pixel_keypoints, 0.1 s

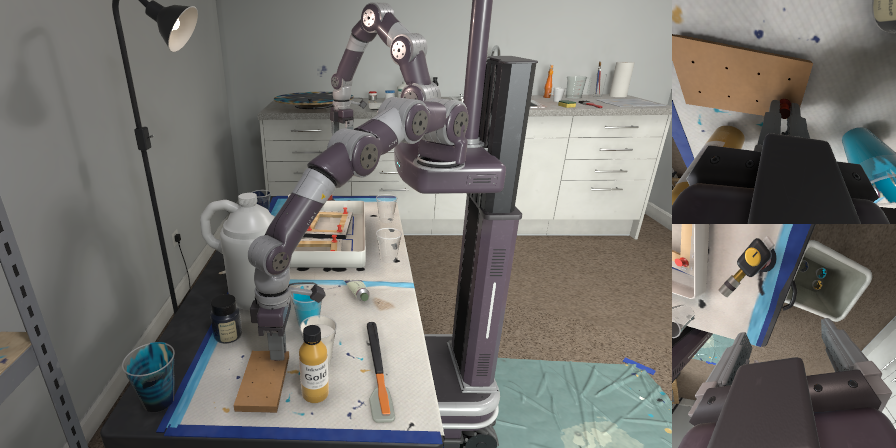R 25 -334 1764, 1 91 41, -49 -35 80, 94. L -120 264 926, 2 92 40, 6 -40 91, 13. Base. Camera 648, -2 -91 -41

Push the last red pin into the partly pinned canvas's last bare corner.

R505327500513377500498369500 L437608496442677490440687503 B500500500
